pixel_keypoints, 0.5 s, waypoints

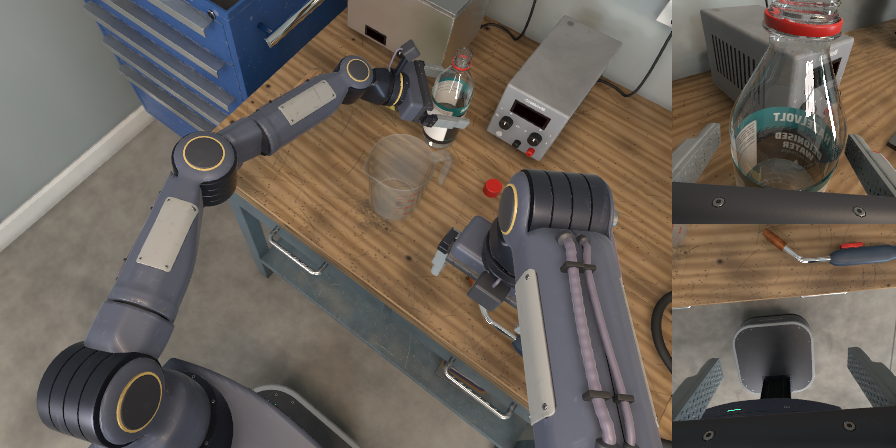R 178 86 601, 0 43 90, 78 56 -27, 110. L 233 -247 956, 93 5 36, 11 90 -43, 110. Camera 1683, 0 -43 -90

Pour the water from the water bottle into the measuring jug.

R674550500599557500689651500 L566304510624343520615290501
